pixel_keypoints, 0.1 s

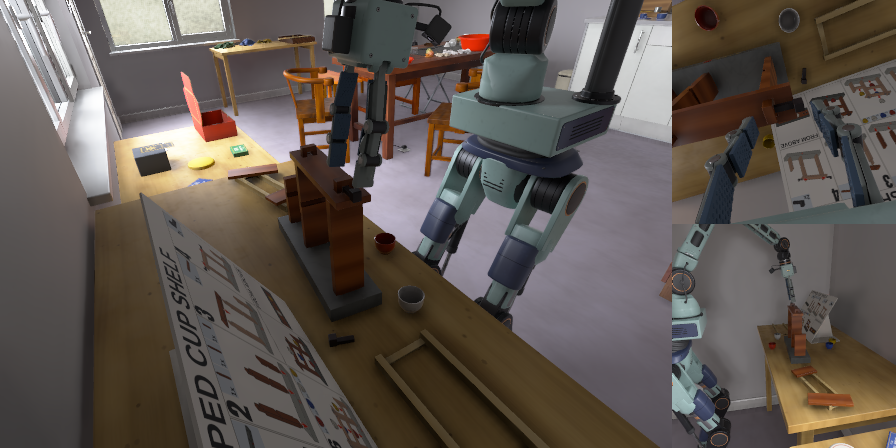R 19 -83 486, -13 89 45, 42 46 -79, 68. Base. Camera 459, -5 -84 -54

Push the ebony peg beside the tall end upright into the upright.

R529278519501404517528437518
